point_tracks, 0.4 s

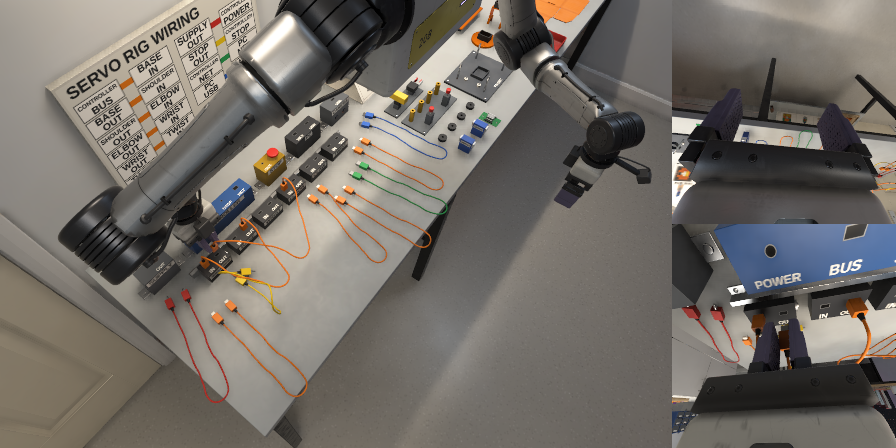R -296 41 1018, 20 62 76, 61 -68 40, 15. L 543 -88 1003, 0 51 86, -61 68 -40, 94. Base. Camera 1760, 0 -51 -86
0: (183.6, 207.0, 0.927)
1: (201.8, 246.0, 1.011)
2: (212.8, 235.5, 1.025)
10: (599.7, 149.9, 0.900)
11: (562.6, 200.8, 0.980)
12: (582.3, 168.7, 1.026)
base: (0.000, 0.000, 0.000)

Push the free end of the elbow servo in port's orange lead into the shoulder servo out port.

0: (178.8, 207.0, 0.961)
1: (204.7, 246.4, 1.032)
2: (210.9, 240.5, 1.040)
10: (599.7, 150.1, 0.900)
11: (562.6, 200.9, 0.980)
12: (582.3, 168.9, 1.026)
